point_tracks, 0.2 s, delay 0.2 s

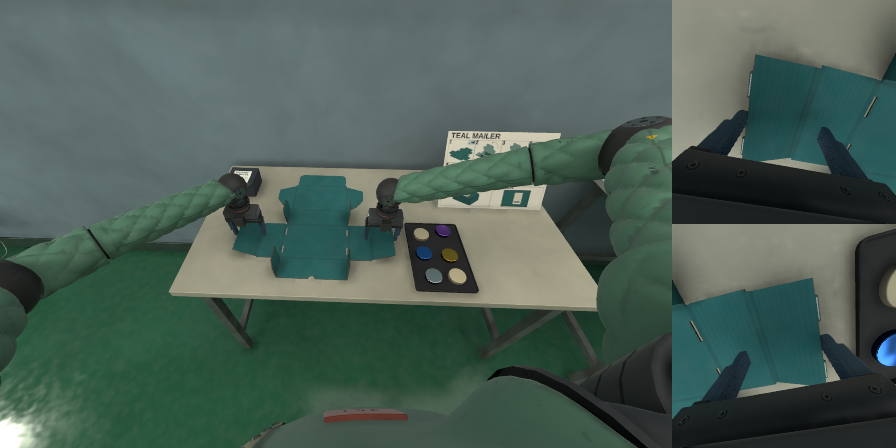R 162 44 937, -1 66 75, 100 4 -2, 93. L -314 27 949, 1 66 75, 100 2 -3, 92. Base. Head -12 48. Camera 1554, 0 -66 -75
0: (385.2, 212.0, 0.848)
1: (364.3, 234.5, 0.939)
2: (395.7, 235.9, 0.936)
10: (239.6, 207.2, 0.859)
11: (264.2, 230.9, 0.947)
12: (233.7, 230.1, 0.951)
base: (0.000, 0.000, 0.000)
head: (-0.211, 0.838)

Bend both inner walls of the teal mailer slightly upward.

0: (375.8, 204.1, 0.821)
1: (355.0, 227.9, 0.912)
2: (386.5, 229.5, 0.911)
10: (247.5, 200.0, 0.833)
11: (272.3, 225.0, 0.920)
12: (241.7, 224.5, 0.925)
